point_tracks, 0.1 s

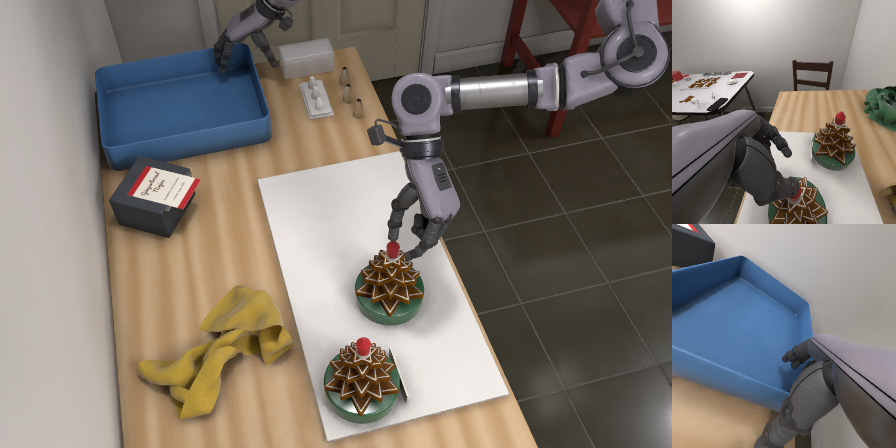R -196 -356 1581, 1 63 78, -100 5 -3, 96, tips 15 -12 123, 26 105 124, 5 106 125, -16 106 122, -40 102 103. L 106 29 1100, -38 75 55, -65 -63 41, 15, tips 14 -25 125, 22 -67 125, 5 -43 74, -11 -40 66, -27 -38 59. Base. Camera 1062, -1 -63 -78
0: (240.9, 17.1, 1.488)
1: (273.0, 61.9, 1.583)
2: (220.8, 64.0, 1.580)
3: (0.015, -0.012, 0.123)
4: (0.026, 0.105, 0.124)
5: (0.005, 0.106, 0.125)
6: (-0.016, 0.106, 0.122)
7: (-0.040, 0.102, 0.103)
10: (438.9, 181.7, 1.034)
11: (395.7, 234.8, 1.107)
12: (411.5, 249.4, 1.093)
13: (0.014, -0.025, 0.125)
14: (0.022, -0.067, 0.125)
15: (0.005, -0.043, 0.074)
16: (-0.011, -0.040, 0.066)
17: (-0.027, -0.038, 0.059)
base: (0.000, 0.000, 0.000)

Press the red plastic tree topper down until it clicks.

0: (240.7, 17.0, 1.488)
1: (272.8, 61.8, 1.583)
2: (220.6, 64.0, 1.580)
10: (438.8, 184.9, 1.041)
11: (396.1, 237.4, 1.114)
12: (411.6, 251.9, 1.100)
13: (0.015, -0.025, 0.125)
14: (0.023, -0.067, 0.125)
15: (0.005, -0.043, 0.073)
16: (-0.011, -0.040, 0.065)
